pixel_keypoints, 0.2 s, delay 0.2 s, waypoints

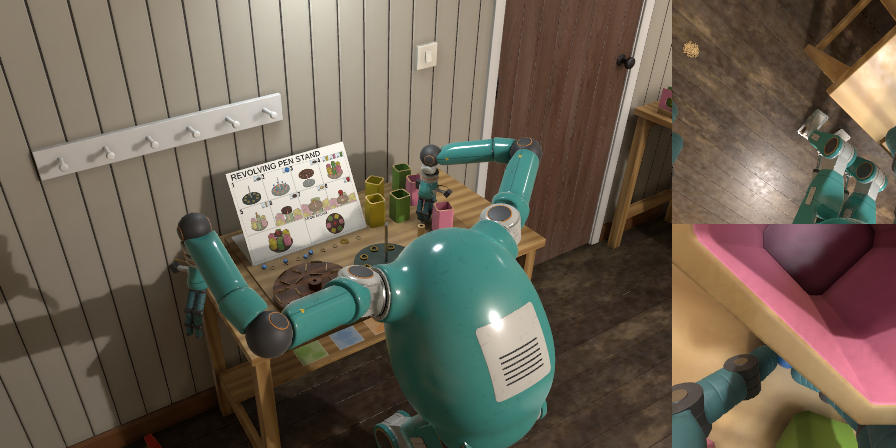R 312 -25 2177, 2 84 55, -54 47 -70, 7, tips 0 -12 146, 12 11 147, -12 12 147. L -300 206 1509, 3 83 55, 34 -53 78, 126, tips 0 75 145, 12 -74 147, -12 -74 147. Base. Camera 1998, -3 -84 -55

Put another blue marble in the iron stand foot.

R572443458571488458571492461t500505498i500496500m500497499 L366568500 B500500500
